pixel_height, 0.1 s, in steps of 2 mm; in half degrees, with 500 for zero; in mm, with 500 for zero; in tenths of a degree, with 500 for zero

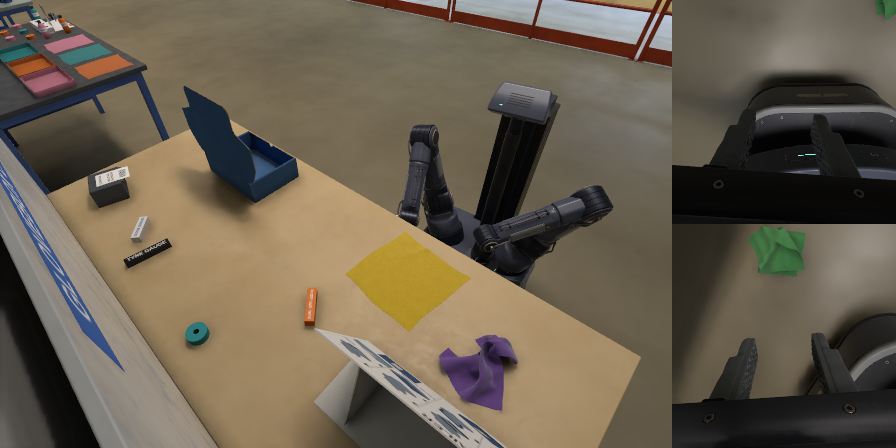R 184 1222 995, -12 98 -17, 16 18 97, 46. L 428 1139 835, 0 100 0, -70 0 72, 47. Base. Camera 1675, -4 70 71, 100 6 0

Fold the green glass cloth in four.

R397265214507484500498 L473279268 B500500500
